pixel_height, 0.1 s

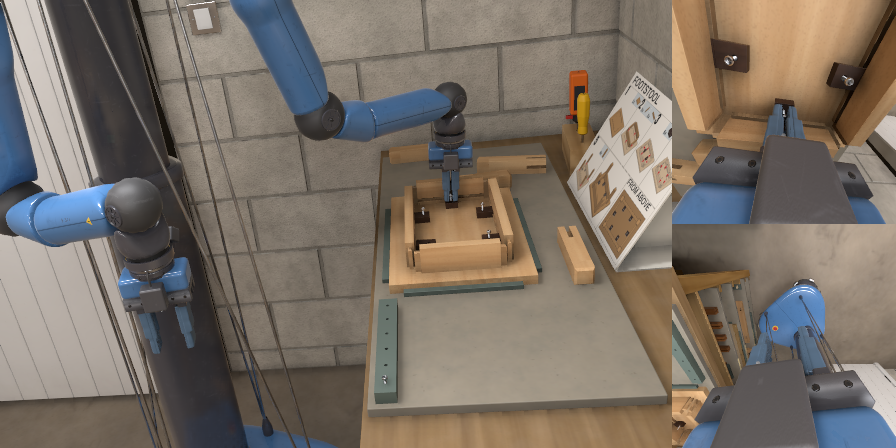R -324 586 861, 0 100 0, -99 0 -10, 40. L 173 684 1463, -4 100 0, -99 -4 9, 8. Base. Camera 753, -6 44 89, 99 13 0

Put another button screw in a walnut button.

R173338167 L450194067500500500514 B500500500
